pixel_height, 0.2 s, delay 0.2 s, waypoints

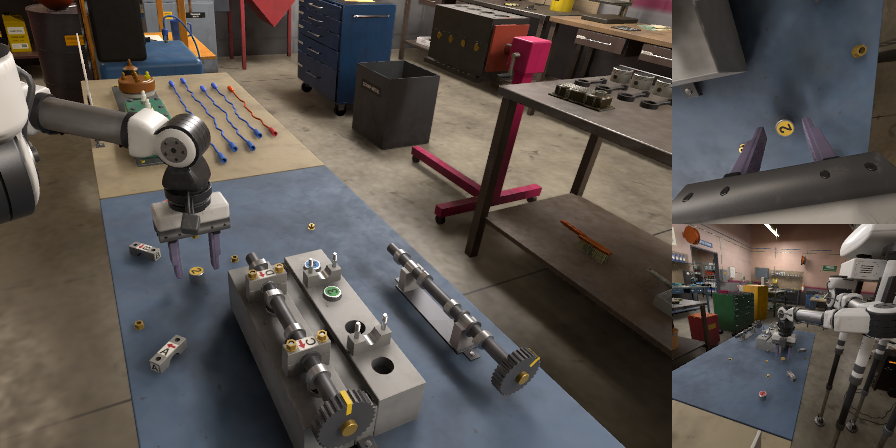R -206 496 651, 0 100 0, -87 0 -49, 50. Base. Camera 530, 3 52 85, 100 -6 0

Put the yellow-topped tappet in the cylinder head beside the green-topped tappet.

R196266029500501500460
